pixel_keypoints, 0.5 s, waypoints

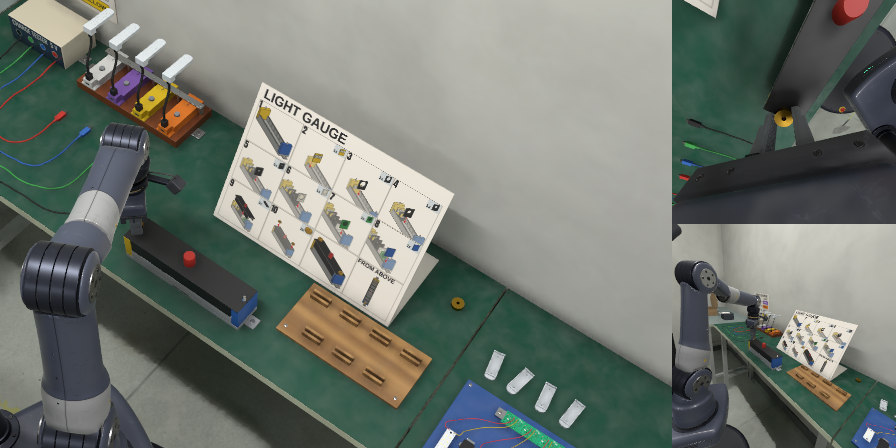R -375 -4 1747, -9 57 82, 17 82 -55, 24. Base. Camera 1536, 9 -58 -81

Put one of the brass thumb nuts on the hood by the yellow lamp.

R295438500305492496296500505 B500500500
